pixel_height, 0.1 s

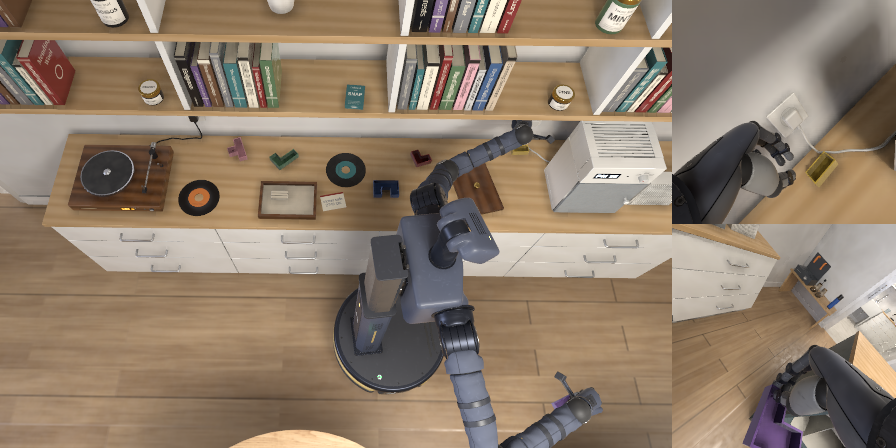R 801 1712 159, 0 100 0, 93 0 37, 0, tips 16 39 125, 24 52 126, 7 53 126, -10 43 56, -22 42 51. L 778 1680 1189, 15 98 12, -30 16 -94, 12, tips 15 -33 125, 24 -60 125, 6 -60 125, -10 -40 66, -22 -39 59. Base. Camera 1829, 0 91 42, 100 0 0

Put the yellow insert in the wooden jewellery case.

R574398118500500500501t503517493i498491497m499493496r500500500l501499501 L521134129503481497501t500500500i500500500m500500500r500500500l501500500 B500500500
